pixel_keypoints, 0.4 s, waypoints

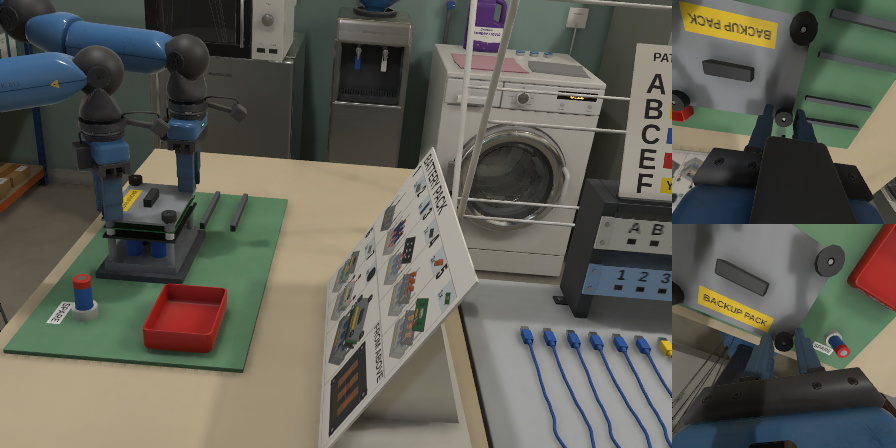R -370 -27 1114, -7 90 43, 56 40 -73, 31. L -266 -78 1237, -7 90 43, 5 -43 90, 31. Base. Camera 1414, 7 -90 -43

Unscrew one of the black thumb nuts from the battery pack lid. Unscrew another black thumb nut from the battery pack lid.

R269370500272470490276477510 L352339500355432489352438511 B500500500
